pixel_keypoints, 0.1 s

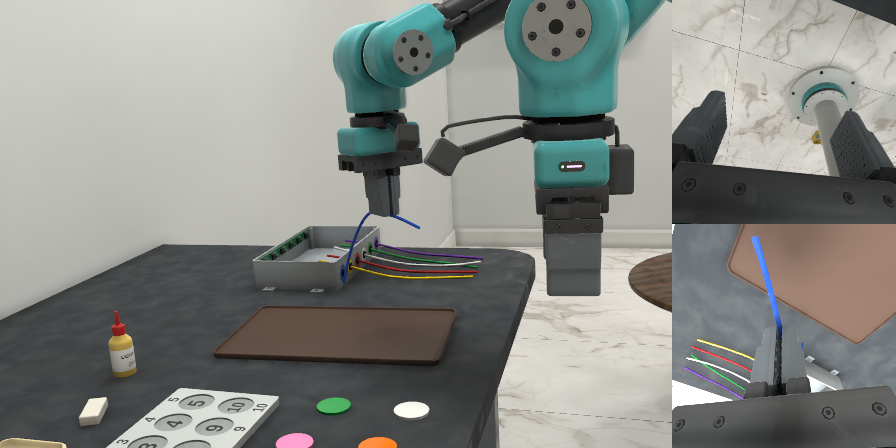R 62 -24 996, 9 98 20, -89 16 -43, 3. L 192 31 634, 8 97 21, 23 -23 95, 94. Camera 350, -8 -97 -21

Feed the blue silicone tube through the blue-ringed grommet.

R551308518565444510551446520 L729336500
